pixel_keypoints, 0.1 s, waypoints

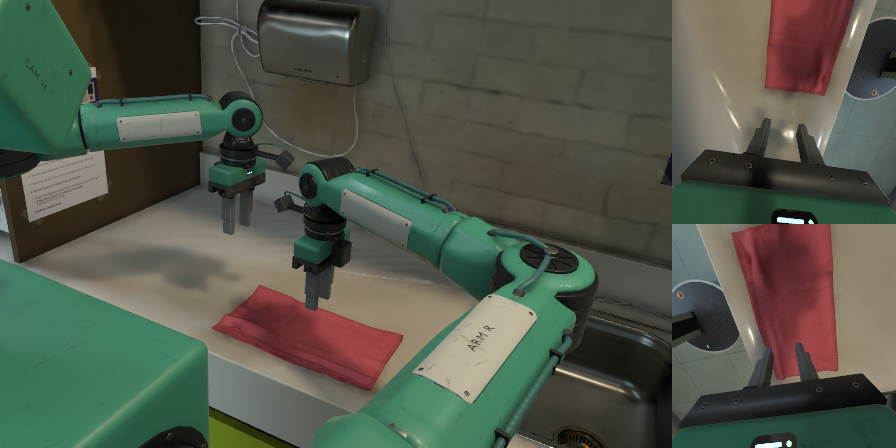R -30 124 912, -9 91 41, 47 -33 82, 32. L -188 -1 1017, -10 91 40, -47 31 -83, 38. Camera 606, 8 -90 -42

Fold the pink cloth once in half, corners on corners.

R516499484501606484515587485 L402407501391505500410491500
